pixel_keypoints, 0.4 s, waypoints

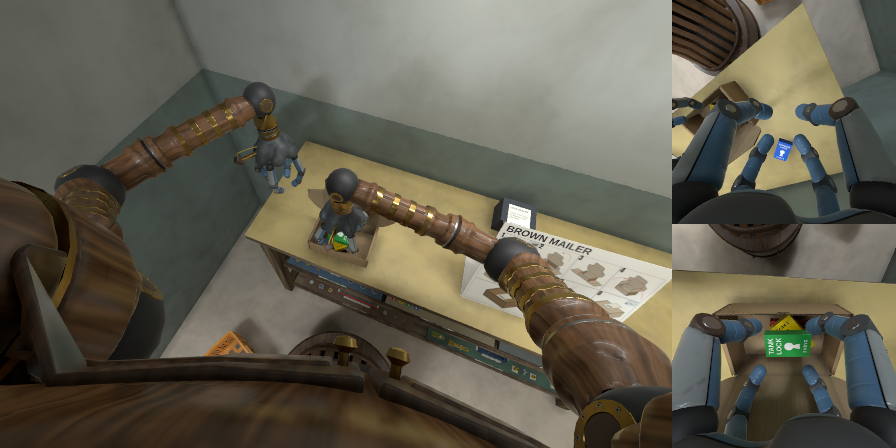R 19 34 904, 1 45 89, -43 -80 41, 91, tips 0 -55 179, 55 0 178, 1 56 179, -55 1 179. L -176 -145 909, 6 60 80, -98 -11 16, 52, tips 0 36 179, 35 0 179, 0 -36 179, -35 0 178. Base. Camera 916, 0 -49 -87

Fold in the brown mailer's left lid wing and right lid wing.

R504486479511531483498495480t500500500i500500500m500499500r500500500 L439391501436433501458436500t500500500i500500500m500499499r499500500 B500500500
